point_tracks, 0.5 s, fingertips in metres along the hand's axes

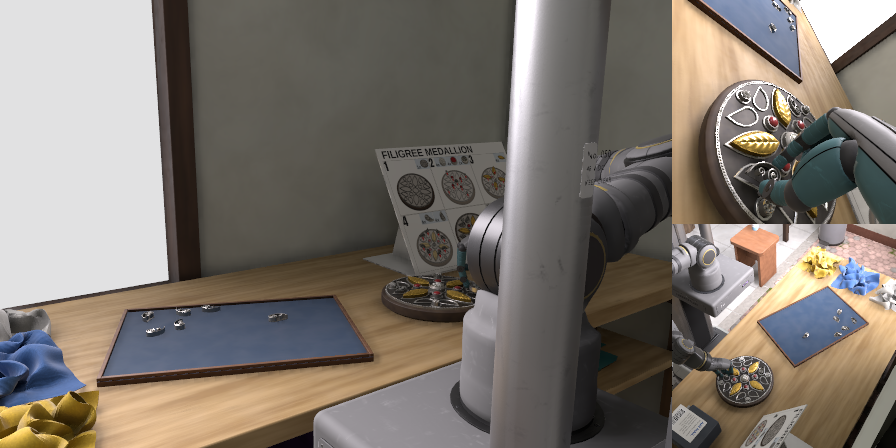R 250 106 1062, -2 98 21, -97 -7 22, 7, tips 13 25 105, 13 51 106, 6 37 59. Base. Camera 373, 0 -98 -21
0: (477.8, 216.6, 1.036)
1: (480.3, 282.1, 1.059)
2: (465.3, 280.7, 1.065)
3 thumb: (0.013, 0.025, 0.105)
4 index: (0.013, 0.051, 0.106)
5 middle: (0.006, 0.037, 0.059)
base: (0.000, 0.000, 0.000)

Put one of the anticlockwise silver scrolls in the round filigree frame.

0: (477.2, 219.7, 1.039)
1: (477.8, 285.0, 1.061)
2: (466.5, 284.1, 1.065)
3 thumb: (0.013, 0.028, 0.104)
4 index: (0.013, 0.048, 0.105)
5 middle: (0.005, 0.037, 0.059)
